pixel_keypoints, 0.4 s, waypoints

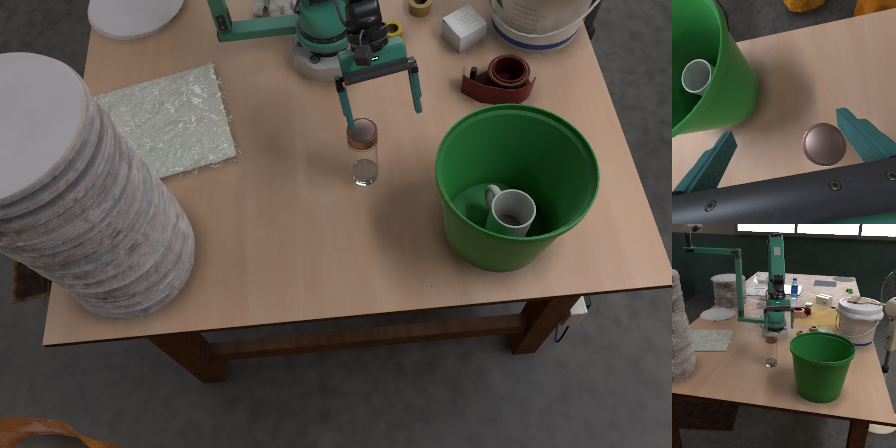R 85 -194 1057, 24 83 50, -97 24 5, 110. Camera 1082, -8 -45 -89

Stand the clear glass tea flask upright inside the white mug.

R509234537554323533485340538
